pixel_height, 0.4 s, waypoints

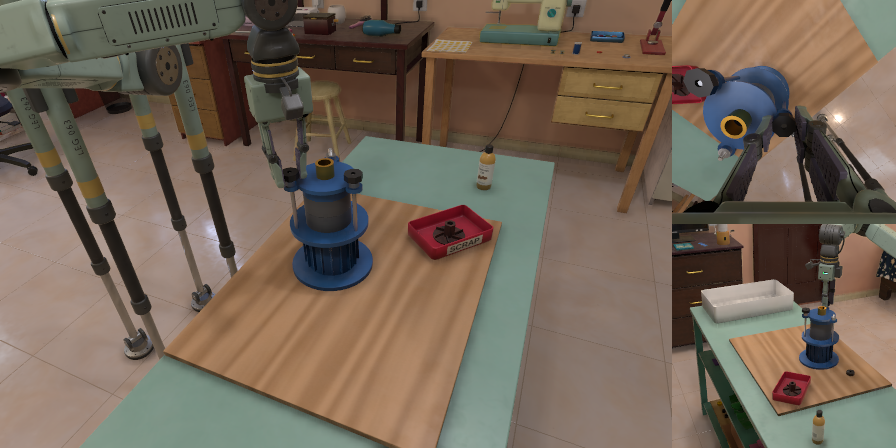R -95 342 633, 0 100 0, -94 0 -35, 27. Base. Camera 572, -4 58 81, 100 6 0

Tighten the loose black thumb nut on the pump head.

R288167230500501500512 B500500500
